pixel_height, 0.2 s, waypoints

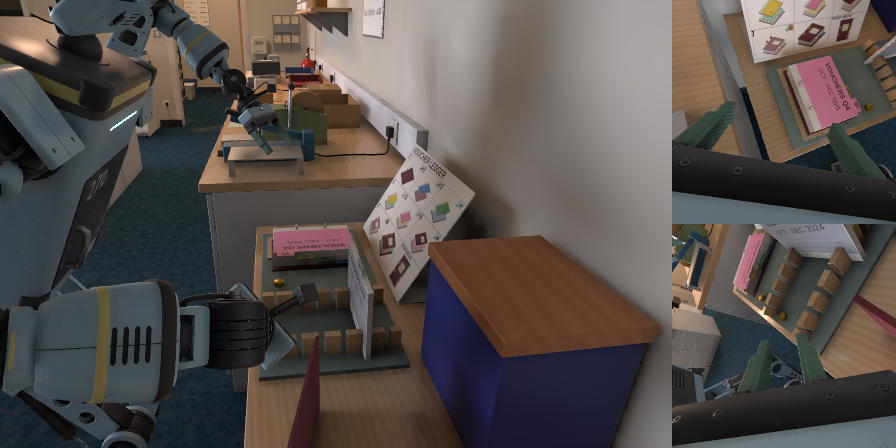R -102 429 582, 4 54 84, 68 60 -42, 30. L -162 326 1274, 60 76 -25, -38 0 -92, 110. Base. Camera 591, 0 41 91, 100 -1 0

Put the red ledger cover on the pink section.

R269337176493487488500 L278144265
